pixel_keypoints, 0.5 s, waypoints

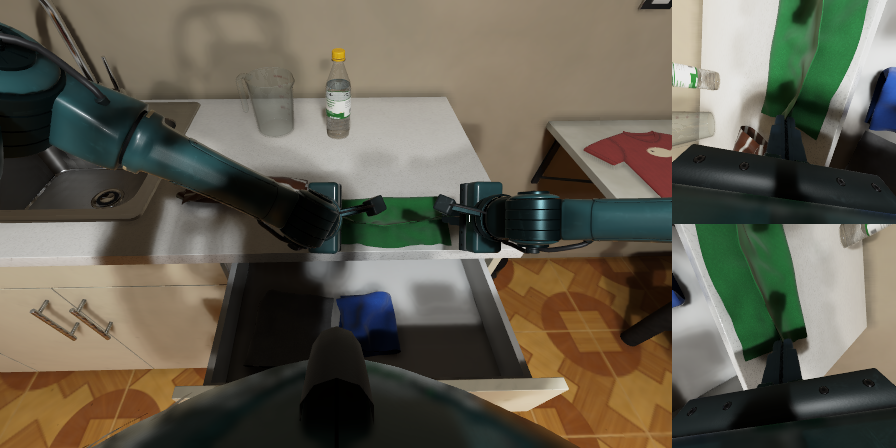R 218 -15 612, -16 -4 99, 0 -100 -4, 2. L -2 -13 612, 16 -3 99, -1 100 3, 2. Base. Head 0 48. Camera 1402, 0 -67 -74

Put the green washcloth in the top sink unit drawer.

R651505498612510499612489499 L486504503498510503498489502 E500500
